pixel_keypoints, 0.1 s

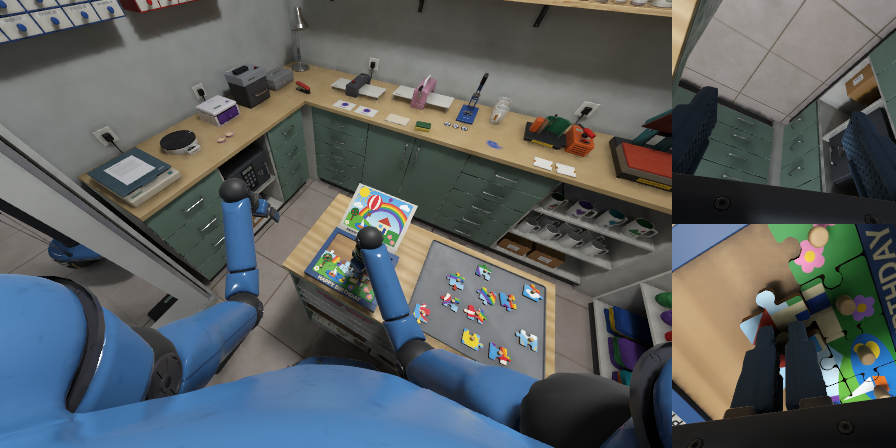R 96 176 823, 0 59 81, -74 54 -40, 10. L -270 -27 831, 4 28 96, -99 -10 7, 94. Base. Camera 822, 0 -59 -81

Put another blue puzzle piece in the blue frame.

R528546503527568500523572505 L414470500
